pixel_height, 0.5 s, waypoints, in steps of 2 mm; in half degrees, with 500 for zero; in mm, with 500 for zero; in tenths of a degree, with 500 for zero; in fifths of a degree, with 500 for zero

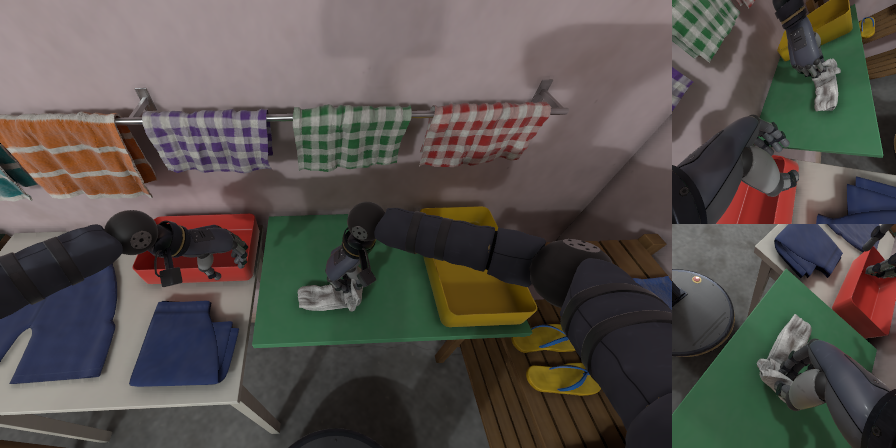R 46 652 353, 43 91 0, -91 43 -1, 3, tips 16 41 122, 20 59 125, 4 58 124, -13 55 122, -28 56 109. L -240 586 361, 0 100 0, -79 0 -61, 38, tips 15 -21 124, 21 -74 125, 4 -73 125, -13 -74 121, -28 -75 109. Base. Head 0 50. Camera 1529, 0 77 64, 100 0 0

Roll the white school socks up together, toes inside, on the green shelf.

R345287438500492482497t501512495i500491497m500496498r500500500l500500500 L227267471500500500499t500500500i500500500m500500500r500500500 B500500500 E501500
